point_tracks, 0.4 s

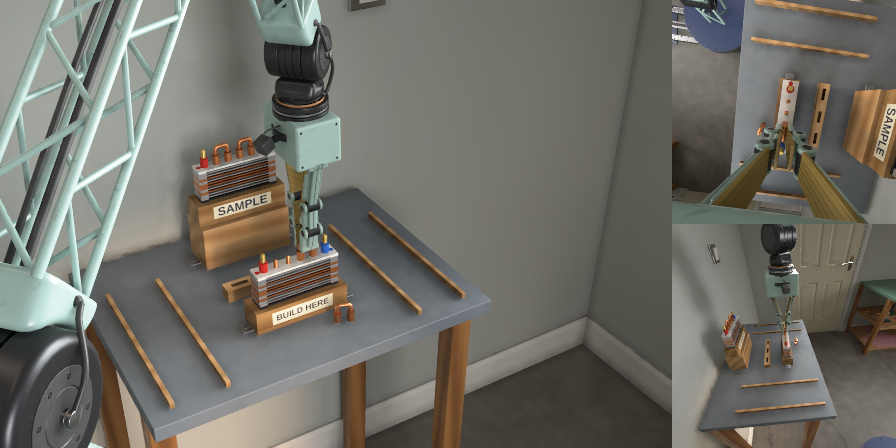R -52 21 1541, 2 84 54, -50 -46 73, 7. Base. Camera 1795, -1 -85 -53
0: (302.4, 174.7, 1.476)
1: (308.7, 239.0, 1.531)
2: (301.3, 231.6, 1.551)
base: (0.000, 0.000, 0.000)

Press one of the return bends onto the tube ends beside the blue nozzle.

0: (302.5, 182.4, 1.483)
1: (307.8, 245.1, 1.540)
2: (302.4, 239.6, 1.555)
